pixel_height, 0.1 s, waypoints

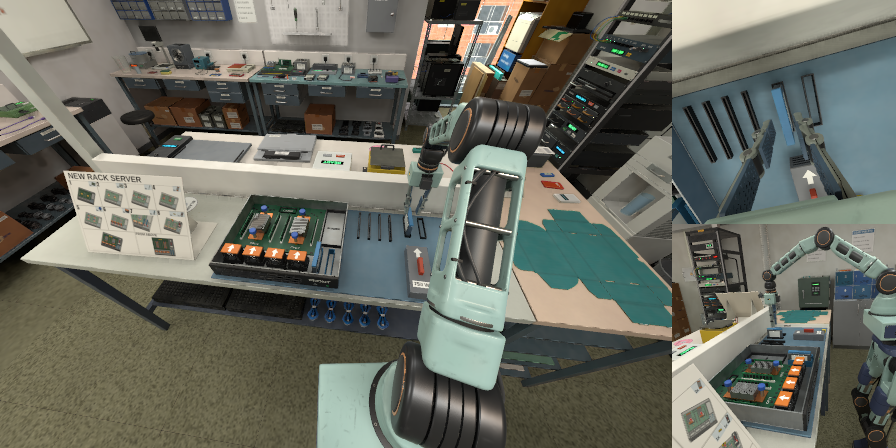R 291 581 622, 0 100 0, 99 0 -12, 30. Base. Head -1 47. Camera 698, 0 73 68, 100 0 0

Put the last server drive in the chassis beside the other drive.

R410212095500501500500 B500500500 E501501
